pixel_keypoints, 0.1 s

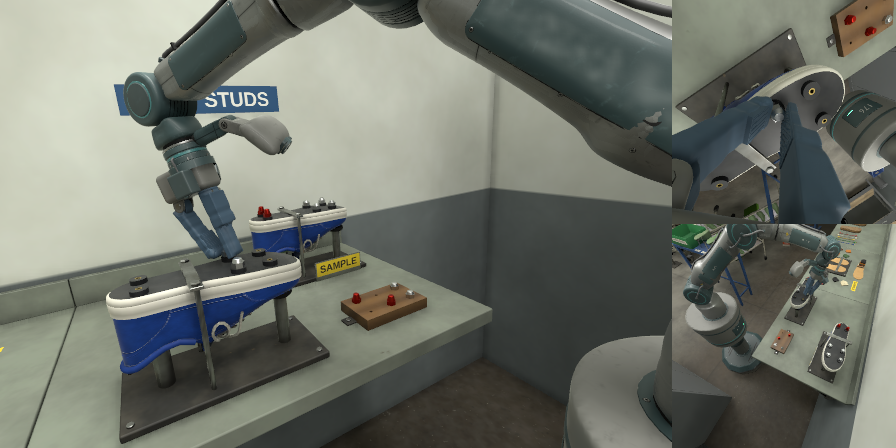R -170 41 550, 37 92 14, 88 -30 -35, 15. Camera 353, -7 -97 -25

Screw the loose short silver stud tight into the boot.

R372430530390539507397536488
